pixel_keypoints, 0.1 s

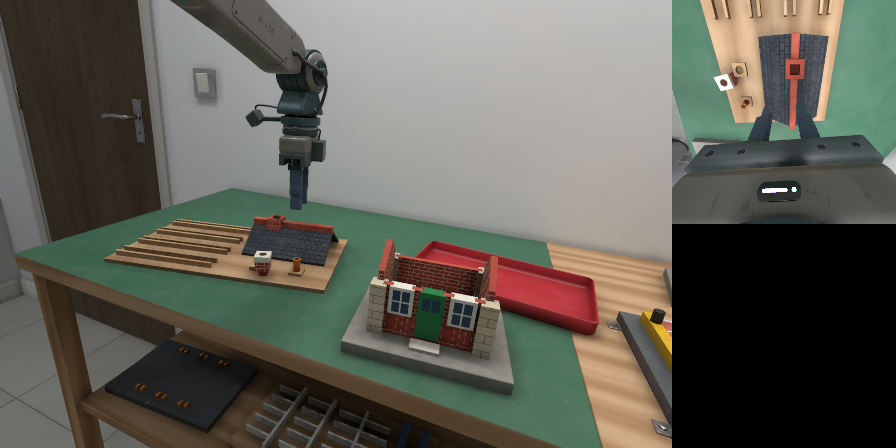R -70 -45 691, -5 94 32, 14 -31 94, 34. Camera 305, 5 -94 -33

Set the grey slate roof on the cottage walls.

R459376533453475533462465530
